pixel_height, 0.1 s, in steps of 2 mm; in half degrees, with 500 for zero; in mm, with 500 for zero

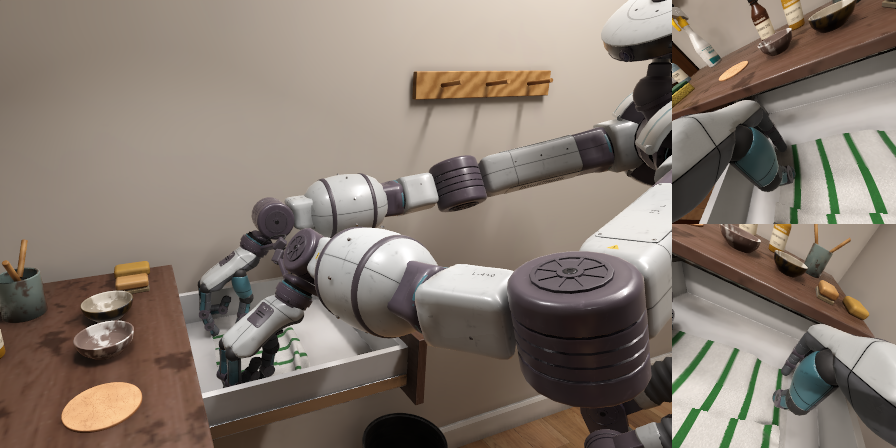R -238 521 910, 3 99 -12, -96 0 -27, 16, tips 21 33 153, 23 84 155, 9 54 93. L -155 521 709, -8 99 9, 73 0 68, 15, tips 21 -33 153, 23 -83 155, 9 -54 93. Camera 1275, 0 31 95, 100 1 0

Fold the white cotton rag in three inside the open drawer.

R227326375500500500493t500505500i501495500m499500500 L249384375500500500493t501495500i501505500m500500500
